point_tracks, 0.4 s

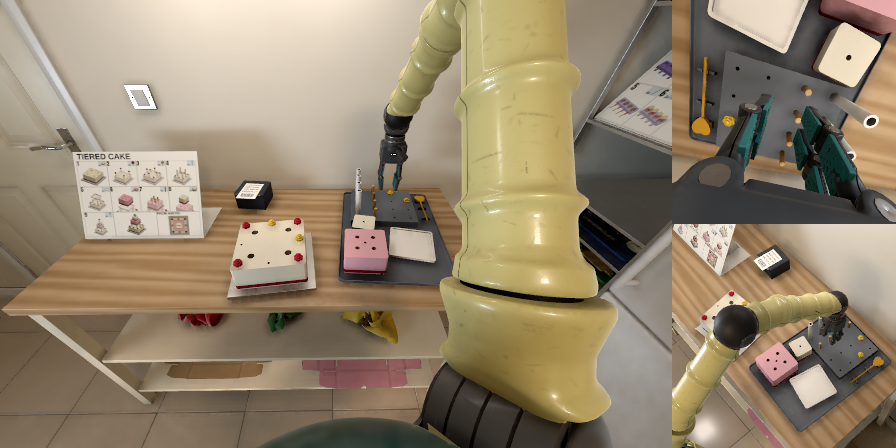R 185 -146 914, 0 79 62, -100 -4 5, 37. Base. Head -37 38. Camera 615, 0 -78 -62
0: (391.9, 149.2, 0.841)
1: (395.3, 182.0, 0.913)
2: (379.1, 181.5, 0.916)
base: (0.000, 0.000, 0.000)
head: (-0.651, 0.668)

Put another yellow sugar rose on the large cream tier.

0: (408.9, 153.4, 0.908)
1: (410.9, 183.6, 0.982)
2: (395.7, 183.1, 0.984)
head: (-0.649, 0.668)
